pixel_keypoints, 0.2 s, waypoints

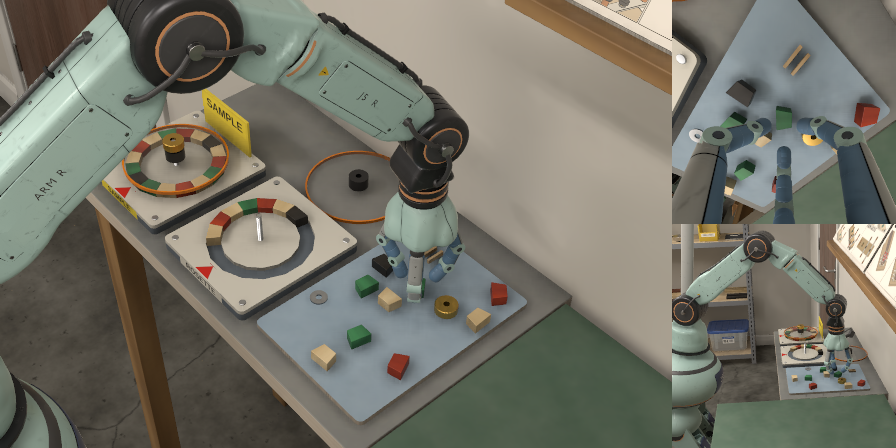R 107 71 1303, 1 72 70, 77 44 -46, 34, tips 0 -25 147, 22 13 146, -22 13 146. Base. Camera 1002, -1 -72 -69

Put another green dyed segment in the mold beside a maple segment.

R585488507565573505595600507t500503499i497499499m502498499
